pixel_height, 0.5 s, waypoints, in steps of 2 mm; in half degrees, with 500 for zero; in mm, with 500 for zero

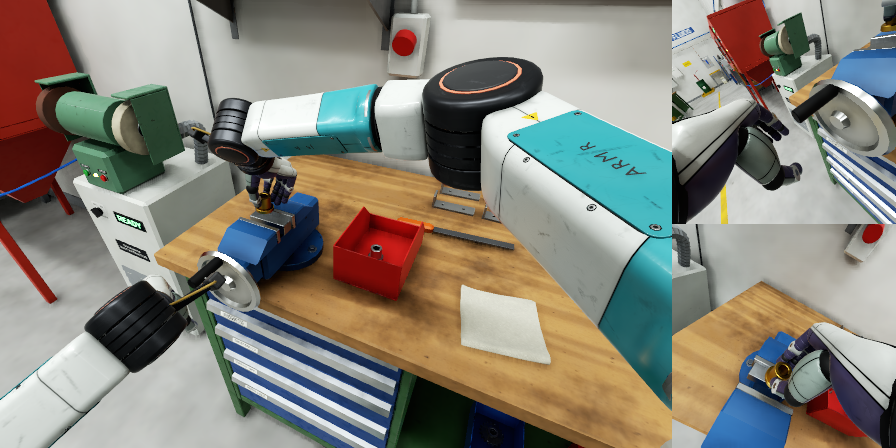R -149 354 578, -23 97 11, 45 0 90, 19, tips 16 31 122, 21 65 123, 4 65 123, -12 59 120, -27 60 108. L -264 451 364, 7 94 34, 73 18 -65, 46, tips 15 -17 122, 21 -78 123, 4 -78 123, -12 -79 120, -28 -80 107. Camera 1446, 0 59 81, 100 0 0

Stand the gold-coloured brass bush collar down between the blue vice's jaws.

R263201540500500501486t502520493i499487497m501491497r500501500l500500500 L183313494500500500499t500500500i500500500m500500500r500500500l500500500
